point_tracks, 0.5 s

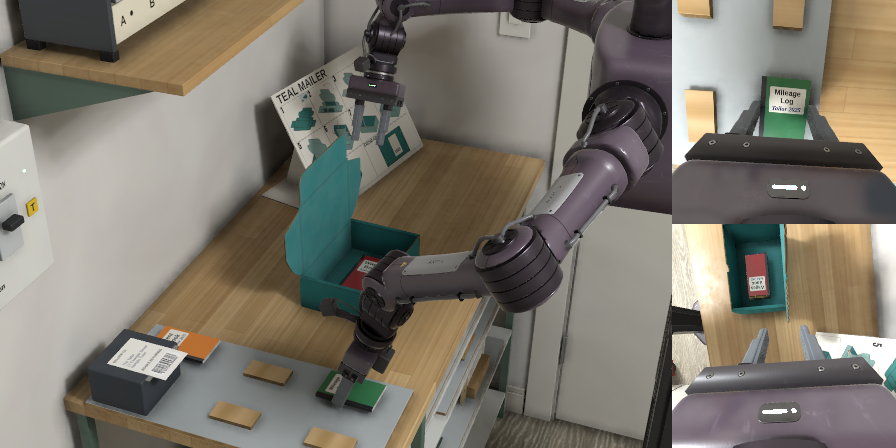R 66 -181 2128, -17 97 14, -90 -21 37, 45. L 21 279 1768, -31 73 61, 39 -48 78, 67. Base. Camera 1199, -1 -85 -53
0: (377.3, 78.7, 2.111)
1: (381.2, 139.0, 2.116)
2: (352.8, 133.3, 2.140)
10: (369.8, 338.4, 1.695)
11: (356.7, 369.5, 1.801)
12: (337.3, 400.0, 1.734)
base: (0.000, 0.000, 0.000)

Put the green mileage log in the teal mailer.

0: (377.6, 78.6, 2.110)
1: (381.5, 138.8, 2.115)
2: (353.1, 133.2, 2.139)
10: (377.0, 300.4, 1.676)
11: (372.9, 333.5, 1.784)
12: (343.0, 354.8, 1.735)
